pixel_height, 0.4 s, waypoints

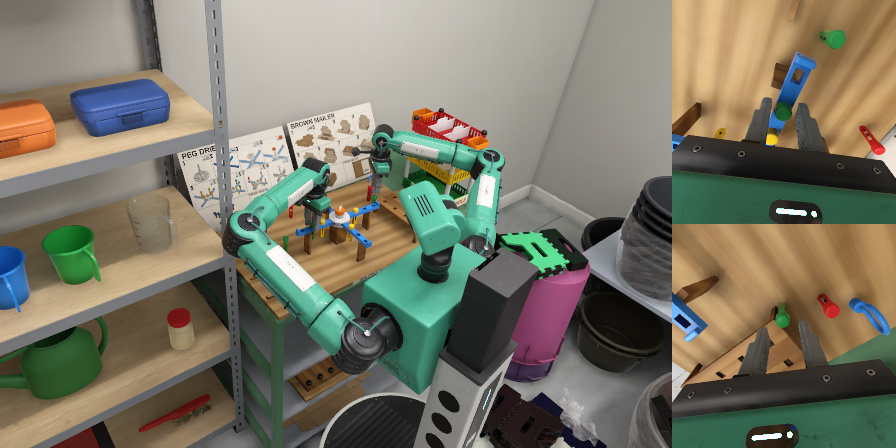R 225 1042 1647, 0 100 0, -18 0 98, 34. L -4 1041 1389, 0 100 1, -73 -1 69, 29. Base. Camera 1166, 4 60 80, 100 -7 0

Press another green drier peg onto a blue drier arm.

R375186125 L311223128500500500499 B500500500
